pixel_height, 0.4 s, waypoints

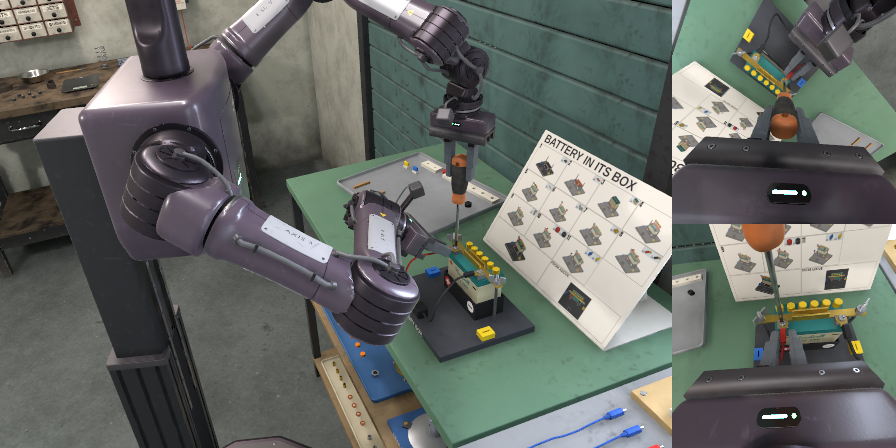R 163 678 976, 74 62 26, 33 0 -94, 13. L 198 515 993, 0 100 0, -81 0 59, 31. Base. Camera 814, -4 52 85, 100 8 0

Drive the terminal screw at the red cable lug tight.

R441247136500499500499 L457171299500403500491 B500500500
